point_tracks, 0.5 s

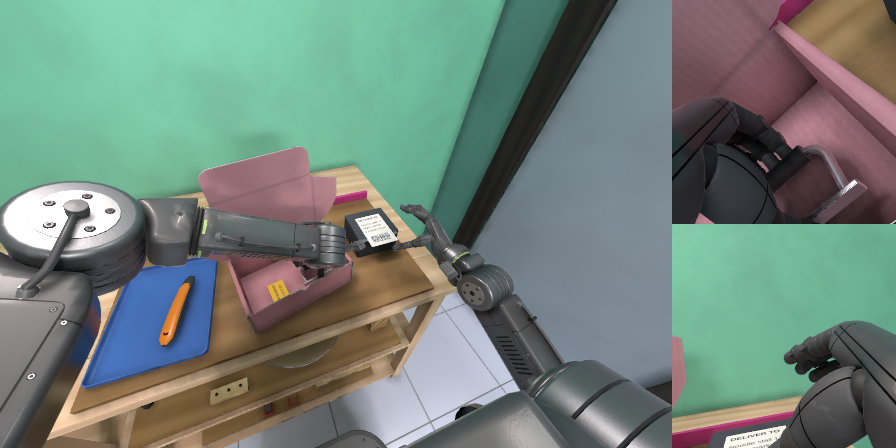R 153 8 545, -77 -6 64, 25 -94 22, 81, tips 13 -10 103, 18 89 104, 3 90 105, -11 90 102, -24 88 86. L -56 111 587, 0 74 67, 51 57 -64, 47, tips 12 -6 105, 17 -66 105, 3 -66 105, -11 -65 102, -23 -61 92. Base. Camera 525, 0 -74 -67
0: (455.8, 230.7, 0.468)
1: (395.7, 247.1, 0.534)
2: (403.9, 206.8, 0.556)
3: (0.013, -0.010, 0.103)
4: (0.018, 0.089, 0.104)
5: (0.003, 0.090, 0.105)
6: (-0.011, 0.090, 0.102)
7: (-0.024, 0.088, 0.086)
10: (309.7, 233.0, 0.507)
11: (319.2, 276.1, 0.566)
12: (307.2, 257.7, 0.609)
13: (0.012, -0.006, 0.105)
14: (0.017, -0.066, 0.105)
15: (0.003, -0.066, 0.105)
16: (-0.011, -0.065, 0.102)
17: (-0.023, -0.061, 0.092)
base: (0.000, 0.000, 0.000)

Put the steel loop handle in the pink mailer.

0: (455.9, 230.7, 0.468)
1: (395.7, 247.1, 0.533)
2: (403.9, 206.8, 0.555)
10: (311.4, 238.8, 0.521)
11: (321.0, 280.4, 0.580)
12: (308.7, 261.5, 0.624)
13: (0.012, -0.004, 0.105)
14: (0.017, -0.067, 0.105)
15: (0.003, -0.067, 0.105)
16: (-0.011, -0.067, 0.102)
17: (-0.023, -0.063, 0.092)
